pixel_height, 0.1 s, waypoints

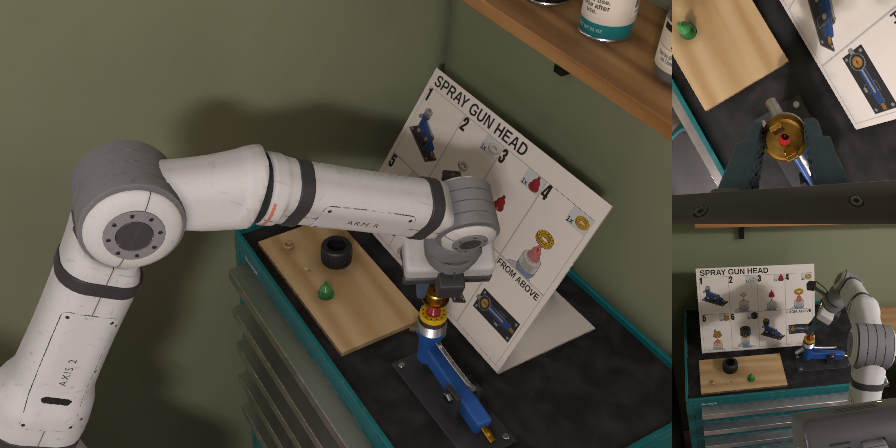R 146 807 823, -2 92 40, 100 0 6, 30. Camera 980, 1 65 76, 100 -1 0

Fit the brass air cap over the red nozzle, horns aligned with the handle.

R435292164500500500495
